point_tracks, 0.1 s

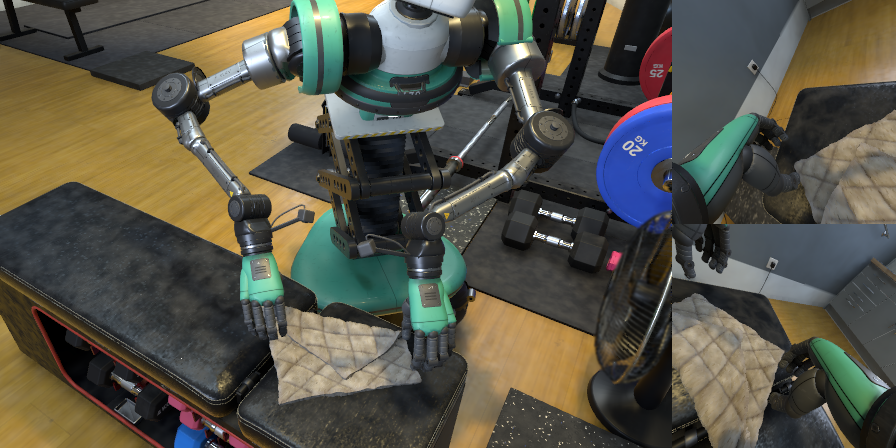R -111 185 964, 7 83 56, 19 54 -82, 40, tips 15 19 124, 21 74 125, 4 75 125, -12 75 122, -28 77 109. L 136 222 903, -9 79 61, -19 -61 77, 51, tips 15 -14 124, 21 -80 125, 4 -80 125, -13 -81 121, -28 -82 109. Camera 1268, 1 -80 -59
0: (267.4, 271.1, 0.897)
1: (275.3, 309.4, 0.988)
2: (278.3, 331.3, 0.939)
3: (0.015, 0.019, 0.124)
4: (0.021, 0.074, 0.125)
5: (0.004, 0.075, 0.125)
6: (-0.012, 0.075, 0.122)
7: (-0.028, 0.077, 0.109)
10: (424.5, 300.6, 0.831)
11: (405.5, 332.0, 0.931)
12: (417.6, 364.0, 0.876)
13: (0.015, -0.014, 0.124)
14: (0.021, -0.080, 0.125)
15: (0.004, -0.080, 0.125)
16: (-0.013, -0.081, 0.121)
17: (-0.028, -0.082, 0.109)

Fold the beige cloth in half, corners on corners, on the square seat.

0: (273.0, 286.8, 0.863)
1: (280.1, 322.1, 0.959)
2: (283.4, 348.7, 0.906)
3: (0.015, 0.017, 0.124)
4: (0.021, 0.077, 0.125)
5: (0.004, 0.078, 0.125)
6: (-0.012, 0.079, 0.122)
7: (-0.028, 0.081, 0.109)
10: (419.5, 302.3, 0.834)
11: (401.8, 333.6, 0.934)
12: (413.2, 365.1, 0.880)
13: (0.015, -0.015, 0.124)
16: (-0.013, -0.080, 0.121)
